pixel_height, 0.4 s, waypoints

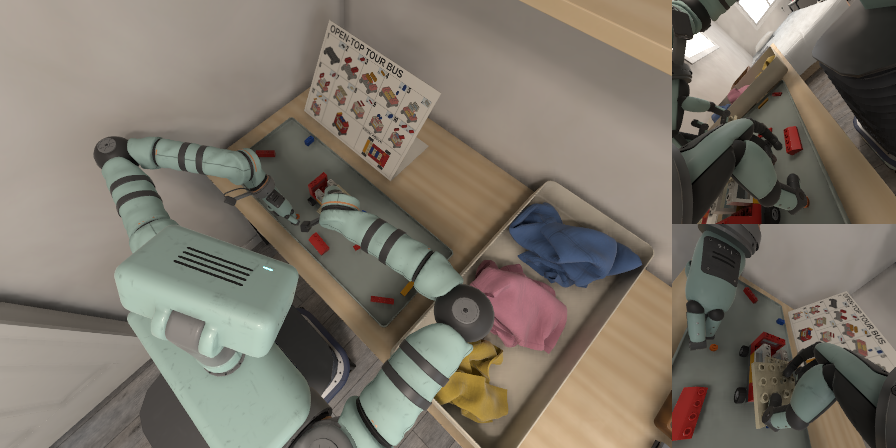R -40 754 363, 0 100 0, -9 0 100, 17, tips 14 19 91, 15 58 92, 5 38 53. L -176 805 358, 0 100 1, -85 0 53, 24, tips 13 -14 91, 13 -65 92, 5 -36 62. Base. Camera 897, -4 92 39, 100 4 0

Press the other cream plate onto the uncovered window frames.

R324184135500511499485t500508497i501491497m500500500 L278226059500520500499t500500500i500500500m500500500 B500500500
